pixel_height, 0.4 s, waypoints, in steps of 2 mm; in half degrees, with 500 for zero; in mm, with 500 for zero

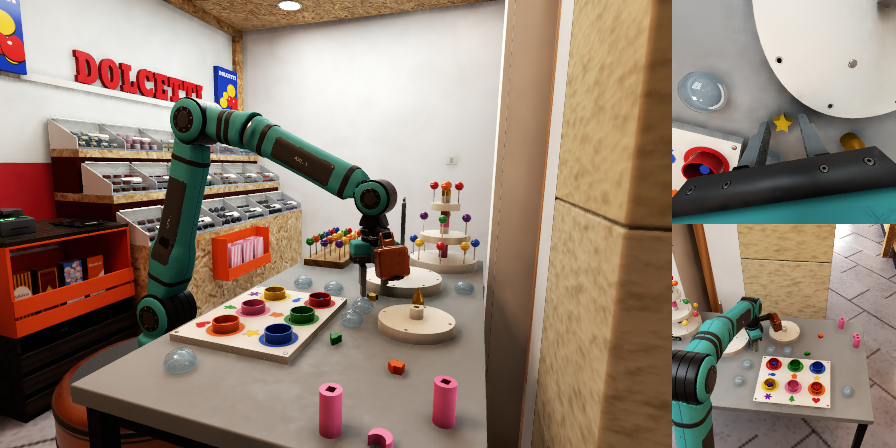R 93 298 898, 0 100 0, 98 0 18, 39. Camera 1101, 0 15 99, 100 -1 0

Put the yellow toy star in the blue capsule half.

R372288404500500500484
